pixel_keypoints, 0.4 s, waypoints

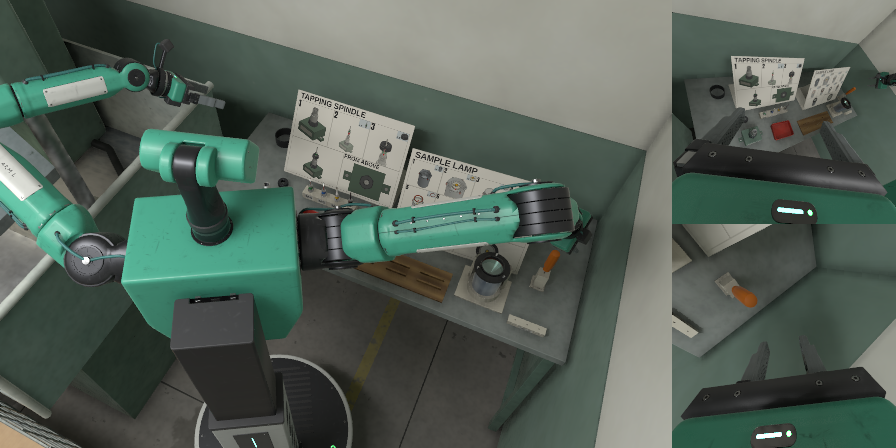R 649 44 1427, 56 30 77, 52 -85 -4, 44. L -328 -335 1405, 76 9 64, 53 49 -69, 110. Base. Camera 2283, -1 -59 -81

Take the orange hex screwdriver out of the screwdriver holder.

R730506508725535517750527499 L332291500384321500366297500 B500500500
